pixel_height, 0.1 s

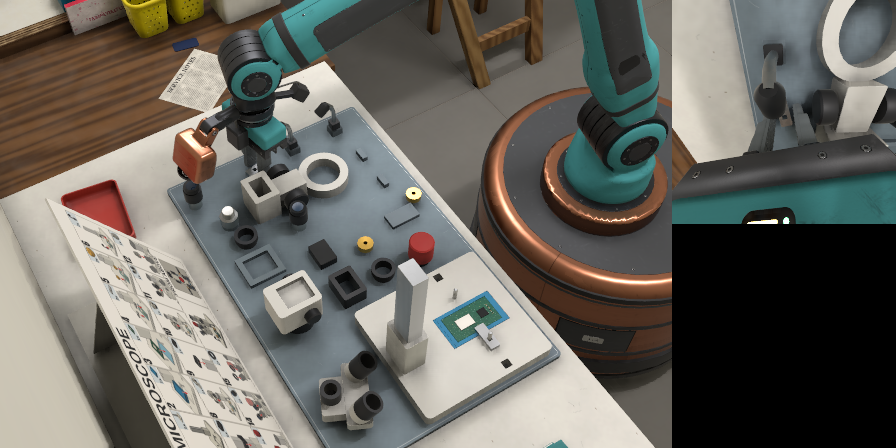R -155 1161 983, -4 100 -3, 67 0 -74, 26. Camera 1183, -1 80 59, 100 2 0

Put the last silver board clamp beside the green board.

R256164022500500500474
